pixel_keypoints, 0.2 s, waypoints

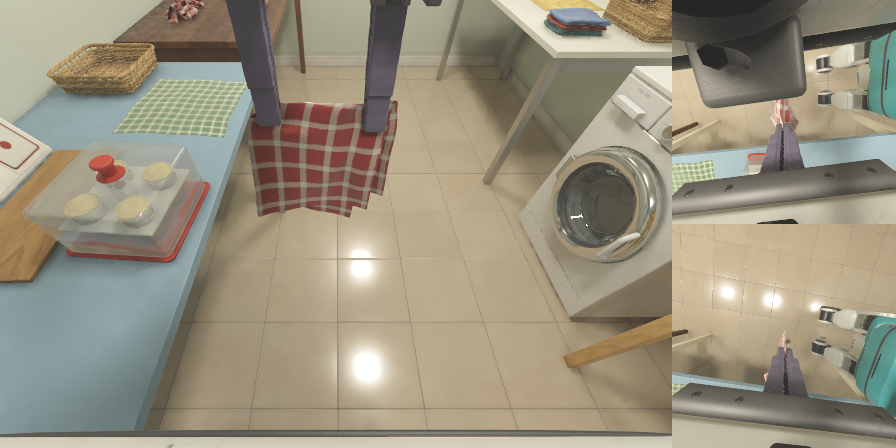R 43 -120 318, -1 61 79, 2 79 -61, 3. L -73 -124 310, 0 61 79, 3 79 -61, 2. Base. Head 0 52. Camera 1297, 0 -62 -79

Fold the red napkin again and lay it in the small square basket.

R553138500536329505538350496 L403125500431336505433323496 B507500500 E499500
